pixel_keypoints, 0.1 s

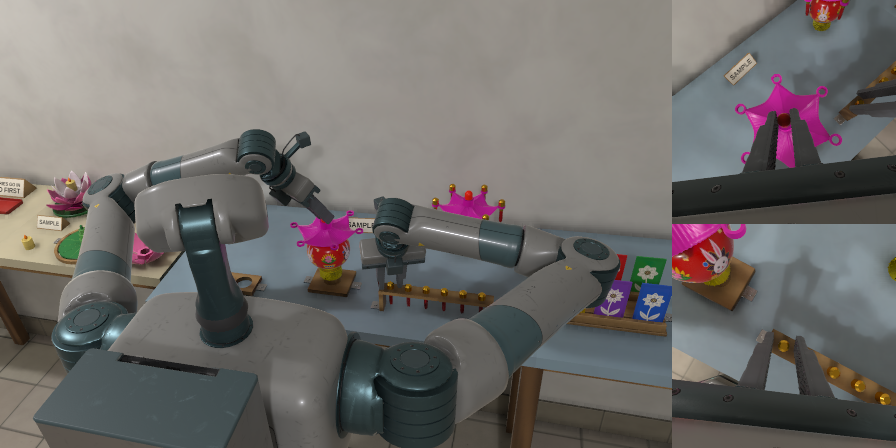R 121 129 1319, 5 52 85, 99 -11 1, 30. L -28 -20 1338, 49 46 74, 64 38 -67, 18. Base. Camera 928, -8 -83 -56

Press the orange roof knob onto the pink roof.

R554547500543586500563583500 L459451504490493508485488499 B500500500
